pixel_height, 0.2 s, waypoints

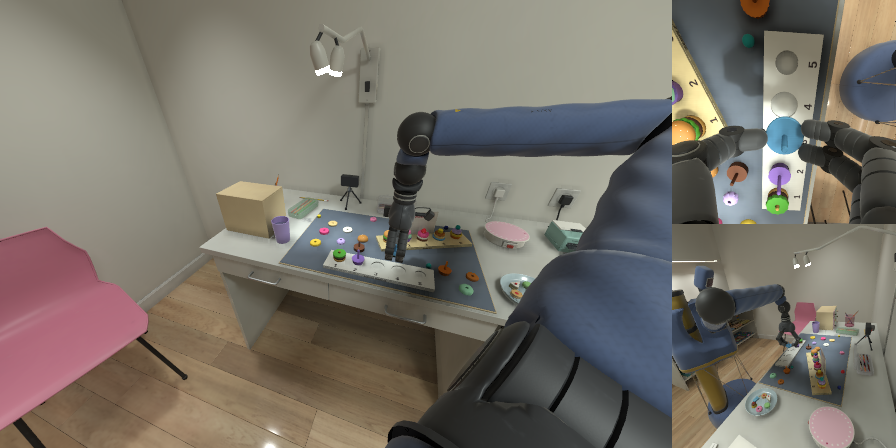R 184 441 557, -1 100 0, -31 0 -95, 35, tips 0 -30 159, 15 28 160, -15 28 160. Base. Head -37 31. Camera 534, 0 52 86, 100 0 0

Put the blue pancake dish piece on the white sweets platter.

R398257071500500499485t500502499i500499499m500498499 B500500500 E501501
